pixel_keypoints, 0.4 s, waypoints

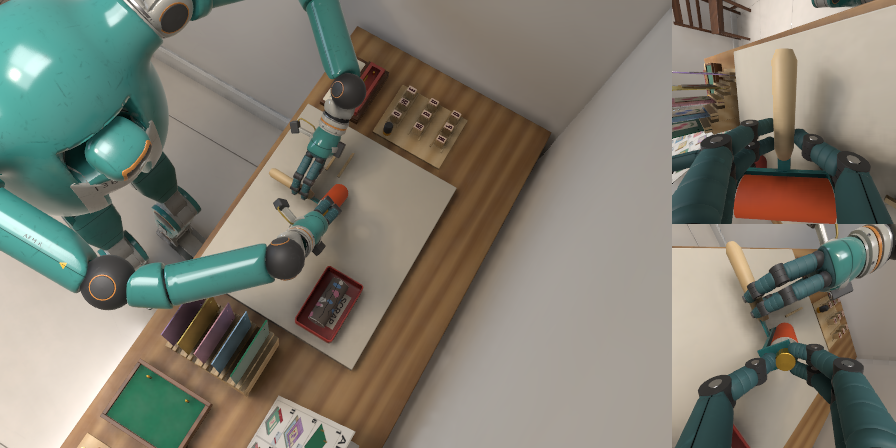R -27 -24 1359, 27 -36 89, 69 -57 -44, 11, tips 0 -15 145, 12 12 146, -12 13 146. L -70 -76 1435, -41 82 40, 30 -30 91, 15, tips 0 17 145, 12 -16 146, -12 -15 146. Base. Camera 1412, 7 -32 -94

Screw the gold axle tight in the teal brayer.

R468515500482479496491483503t500516493i500488495m500487495 L489374500468444496465448505t500470484i500523490m500522489 B500500500
